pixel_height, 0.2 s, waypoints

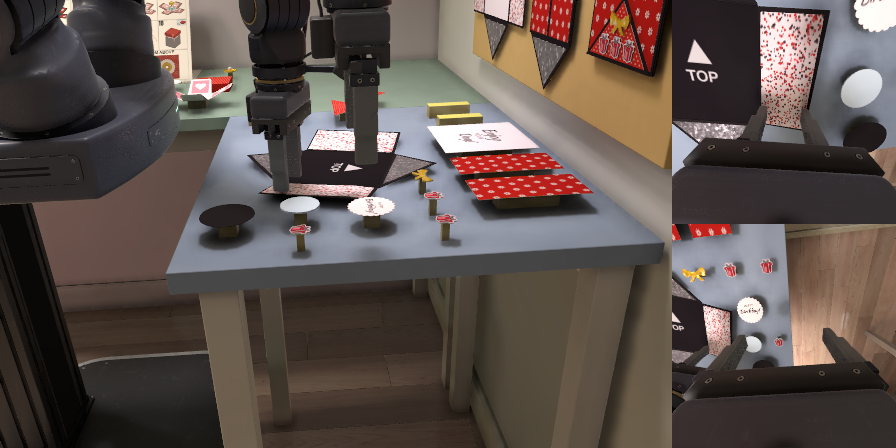R 18 172 578, 0 100 0, 5 0 -100, 110. L -79 284 763, 0 100 -2, -24 -2 -97, 48. Camera 313, -2 43 90, 100 4 0

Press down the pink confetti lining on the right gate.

R359131141500500500500 L288177025503500500468
